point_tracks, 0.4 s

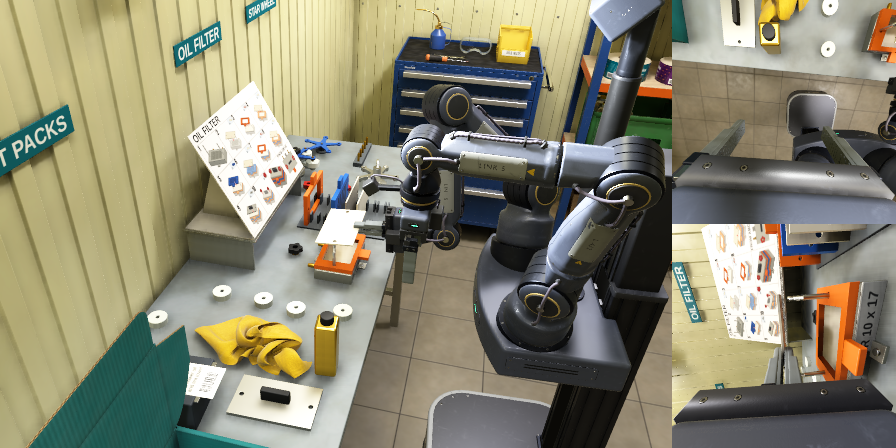R 58 8 1467, -97 -7 24, 6 85 53, 3. L 144 63 1072, -1 84 54, 24 -52 82, 110. Base. Camera 918, 2 -84 -54
0: (404.4, 229.8, 1.439)
1: (357.5, 222.4, 1.461)
2: (357.9, 229.9, 1.473)
10: (417.6, 201.5, 1.008)
11: (416.0, 237.8, 1.126)
12: (406.9, 277.4, 1.019)
base: (0.000, 0.000, 0.000)

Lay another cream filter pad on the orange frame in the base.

0: (404.1, 231.5, 1.443)
1: (357.5, 224.1, 1.465)
2: (357.7, 230.6, 1.476)
10: (417.5, 201.3, 1.008)
11: (416.0, 237.7, 1.126)
12: (406.9, 277.2, 1.020)
